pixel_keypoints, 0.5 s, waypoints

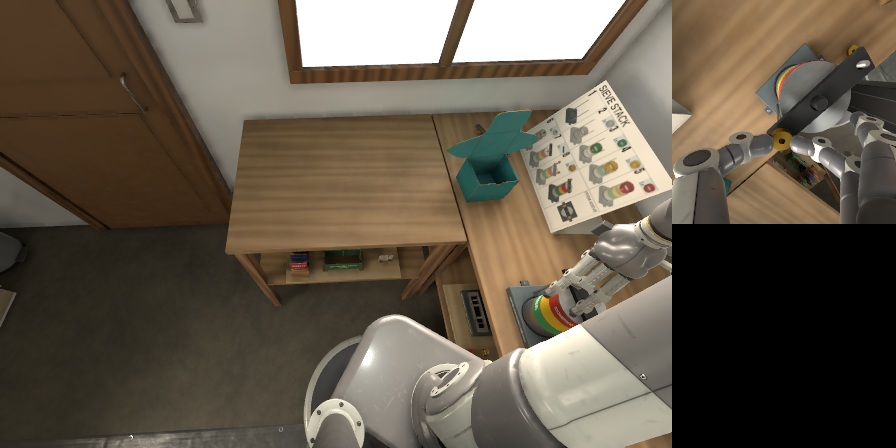R 574 116 697, -6 54 84, -69 59 -43, 19, tips 0 -25 158, 30 95 176, 0 18 161, -30 95 176. Base. Camera 875, 0 -48 -88

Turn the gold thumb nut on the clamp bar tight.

R782534499738556506743587489t500495500i500510495m500508499r500509496 B500500500
